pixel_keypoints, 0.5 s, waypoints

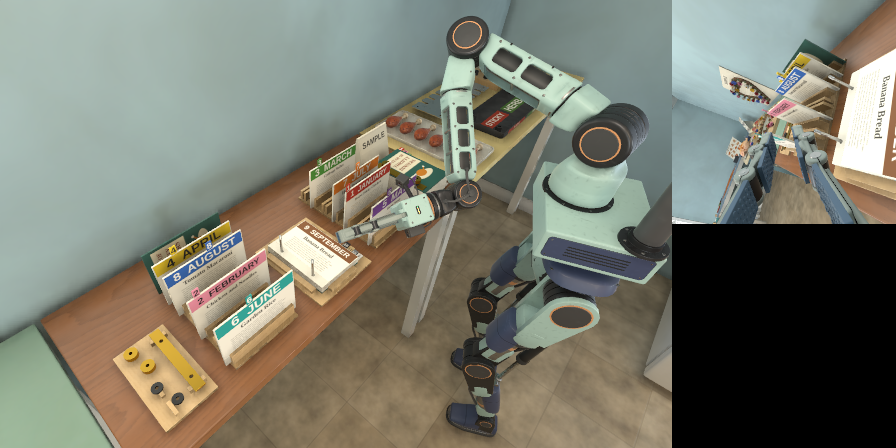R 25 23 845, -94 31 -15, -13 10 99, 24. Base. Camera 744, 2 -72 -69

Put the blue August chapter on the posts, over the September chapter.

R522449474479496469473490467 B500500500
